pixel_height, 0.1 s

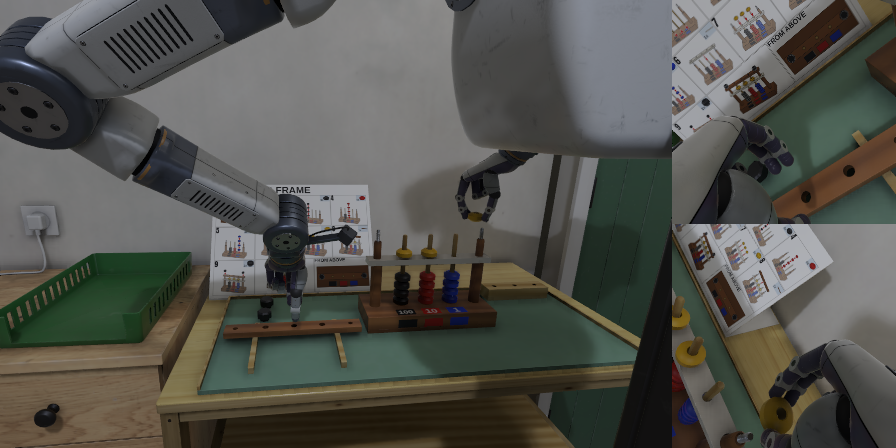R 310 170 777, 1 100 0, -65 1 76, 26, tips 15 24 124, 25 65 126, 7 66 125, -10 42 56, -22 42 51. L -74 336 651, 0 100 0, 13 0 -99, 46, tips 15 -16 124, 23 -77 125, 6 -77 125, -10 -41 66, -21 -39 60. Base. Camera 411, 0 25 97, 100 -2 0

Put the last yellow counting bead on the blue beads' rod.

R462217237500519501485t501513497i499493498m500494498r500500500l501500500 L294305075500500500501t500500500m500500500l501500499 B500500500
